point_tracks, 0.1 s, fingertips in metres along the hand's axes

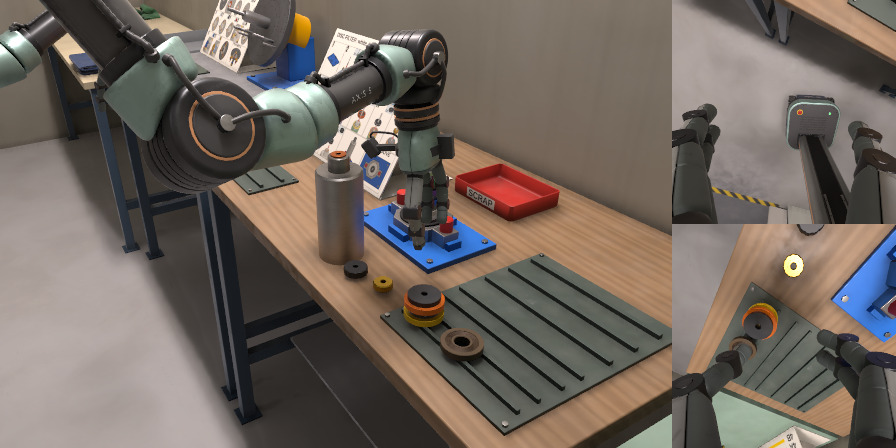R 129 2 852, 14 91 39, 39 -41 82, 66, tips 0 -42 145, 12 40 147, -12 41 147. L -434 -235 1233, 3 88 48, 76 29 -58, 126, tips 0 75 145, 12 -74 147, -12 -74 147. Base. Camera 550, -3 -88 -48
0: (418.4, 143.5, 0.805)
1: (417.4, 237.5, 0.817)
2: (433.3, 212.4, 0.887)
3 thumb: (0.000, -0.042, 0.145)
4 index: (0.012, 0.040, 0.147)
5 middle: (-0.012, 0.041, 0.147)
10: (112.5, 50.0, 1.176)
11: (145.1, 115.7, 1.191)
12: (105.3, 103.1, 1.275)
13 thumb: (0.000, 0.075, 0.145)
14 index: (0.012, -0.074, 0.147)
15 middle: (-0.012, -0.074, 0.147)
base: (0.000, 0.000, 0.000)

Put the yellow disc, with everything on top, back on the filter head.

0: (415.3, 150.2, 0.791)
1: (406.7, 245.7, 0.802)
2: (444.0, 223.7, 0.857)
4 index: (0.012, 0.041, 0.147)
5 middle: (-0.012, 0.042, 0.147)
10: (112.4, 50.0, 1.176)
11: (145.1, 115.6, 1.191)
12: (105.4, 103.1, 1.275)
